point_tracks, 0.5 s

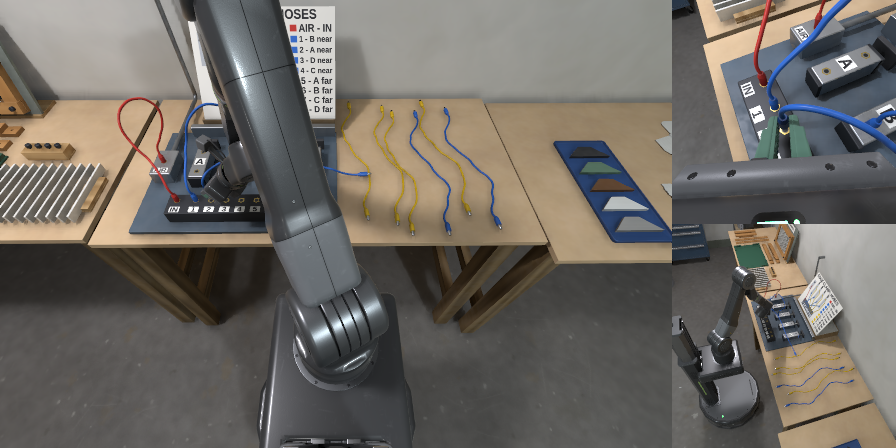R -321 -84 790, -68 20 70, 33 -77 54, 12. Base. Head 0 55. Camera 1514, 0 -57 -82
0: (229.2, 175.4, 0.706)
1: (204.7, 194.3, 0.782)
2: (211.7, 185.3, 0.799)
base: (0.000, 0.000, 0.000)
head: (-0.001, 0.960)

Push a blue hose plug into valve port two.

0: (230.4, 179.5, 0.716)
1: (207.4, 196.1, 0.795)
2: (211.8, 190.4, 0.806)
